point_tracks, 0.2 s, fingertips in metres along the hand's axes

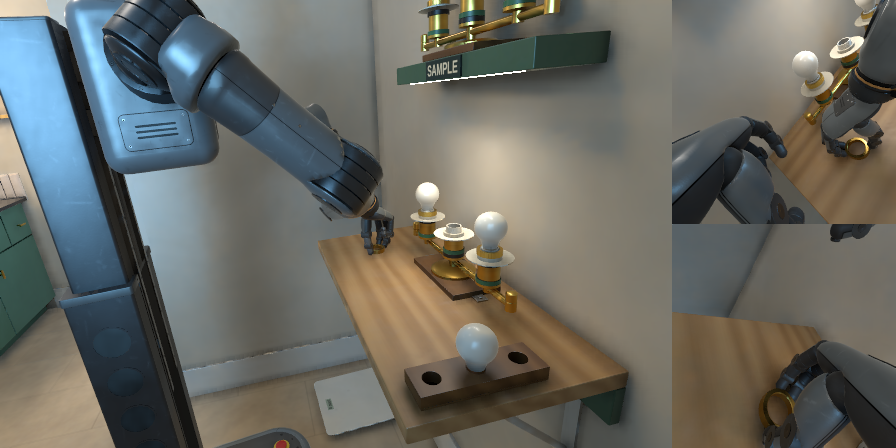R 113 60 1042, 9 94 33, 61 -31 73, 40, tips 16 16 123, 26 74 124, 6 72 124, -13 40 63. L 49 -116 1102, 9 94 32, -99 4 17, 38, tips 17 -9 115, 27 -83 116, 6 -44 75, -13 -40 67. Base. Camera 421, -9 -94 -33
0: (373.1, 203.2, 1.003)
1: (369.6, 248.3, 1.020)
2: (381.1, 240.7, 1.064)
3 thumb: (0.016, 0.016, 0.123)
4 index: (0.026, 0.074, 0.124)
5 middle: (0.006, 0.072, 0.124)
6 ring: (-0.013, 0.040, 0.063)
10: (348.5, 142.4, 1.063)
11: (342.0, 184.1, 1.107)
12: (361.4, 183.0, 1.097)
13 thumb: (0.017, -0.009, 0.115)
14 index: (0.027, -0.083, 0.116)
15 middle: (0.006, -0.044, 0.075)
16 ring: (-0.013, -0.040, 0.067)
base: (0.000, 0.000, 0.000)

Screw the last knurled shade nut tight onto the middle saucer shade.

0: (373.0, 203.3, 1.002)
1: (370.9, 247.6, 1.024)
2: (379.6, 241.9, 1.057)
3 thumb: (0.017, 0.022, 0.123)
4 index: (0.026, 0.070, 0.124)
5 middle: (0.006, 0.069, 0.124)
6 ring: (-0.013, 0.040, 0.060)
10: (348.7, 142.4, 1.064)
11: (342.2, 184.1, 1.107)
12: (361.6, 183.0, 1.098)
15 middle: (0.006, -0.043, 0.074)
16 ring: (-0.013, -0.040, 0.066)
